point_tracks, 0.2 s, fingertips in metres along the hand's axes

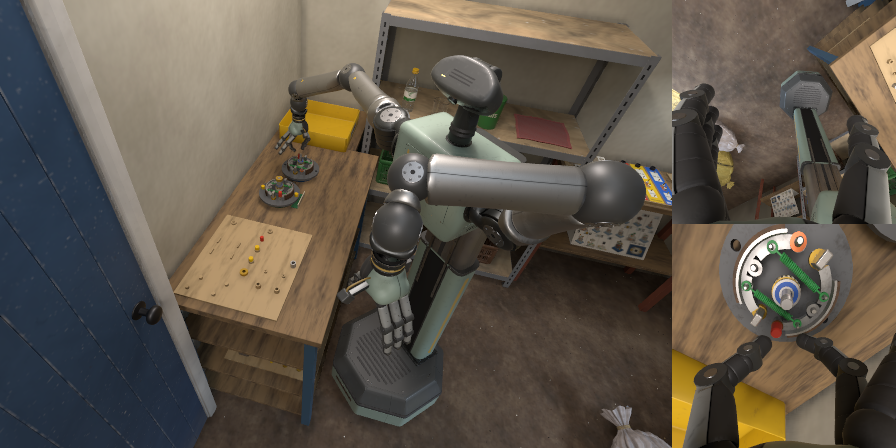R -180 -366 1806, -8 71 70, -87 29 -39, 24, tips 0 -22 145, 23 102 129, 0 20 147, -23 102 129. L 75 170 733, -8 71 70, -52 -63 58, 126, tips 0 76 145, 23 -74 147, 0 -74 147, -23 -74 147. Base. Camera 1135, 8 -71 -70
0: (297.7, 124.4, 1.722)
1: (301.7, 145.8, 1.815)
2: (293.2, 147.7, 1.798)
3 thumb: (0.000, -0.022, 0.145)
4 index: (0.023, 0.102, 0.129)
5 middle: (0.000, 0.020, 0.147)
6 ring: (-0.023, 0.102, 0.129)
10: (383.6, 272.2, 0.649)
11: (353.0, 283.5, 0.775)
12: (396.3, 340.9, 0.690)
13 thumb: (0.000, 0.076, 0.145)
14 index: (0.023, -0.074, 0.147)
15 middle: (0.000, -0.074, 0.147)
16 ring: (-0.023, -0.074, 0.147)
base: (0.000, 0.000, 0.000)

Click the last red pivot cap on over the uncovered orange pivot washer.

0: (295.3, 123.5, 1.677)
1: (299.6, 145.5, 1.770)
2: (290.7, 147.6, 1.752)
4 index: (0.023, 0.103, 0.129)
6 ring: (-0.023, 0.102, 0.130)
10: (383.8, 272.4, 0.649)
11: (353.1, 283.7, 0.775)
12: (396.5, 341.1, 0.690)
